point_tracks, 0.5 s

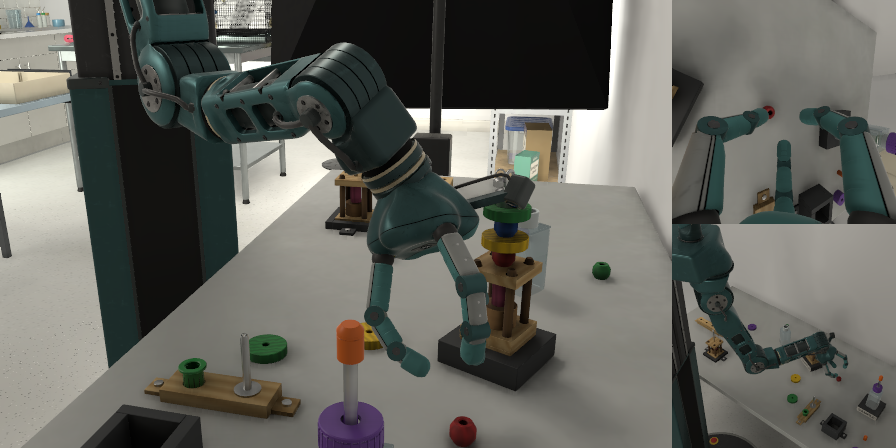R 99 108 572, 22 94 -26, -67 -5 -74, 43, tips 0 -30 152, 26 15 152, -26 15 152. Base. Camera 372, -1 -94 -33
0: (417.4, 217.1, 0.603)
1: (471.7, 346.9, 0.595)
2: (431.3, 353.6, 0.548)
3: (0.000, -0.030, 0.152)
4: (0.026, 0.015, 0.152)
5: (-0.026, 0.015, 0.152)
base: (0.000, 0.000, 0.000)

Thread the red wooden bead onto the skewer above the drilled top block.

0: (419.5, 230.3, 0.606)
1: (474.8, 358.8, 0.599)
2: (435.1, 367.1, 0.552)
